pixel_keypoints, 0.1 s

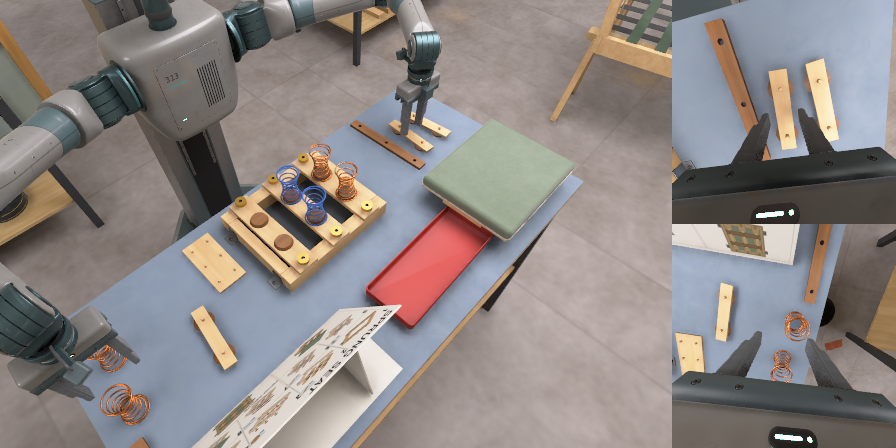R -401 266 734, 2 57 82, -71 59 -39, 78. L 230 -299 1261, 2 58 81, 76 -54 36, 50. Base. Camera 1771, -2 -58 -82

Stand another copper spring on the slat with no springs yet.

R236725526295723522246783521 L579303500
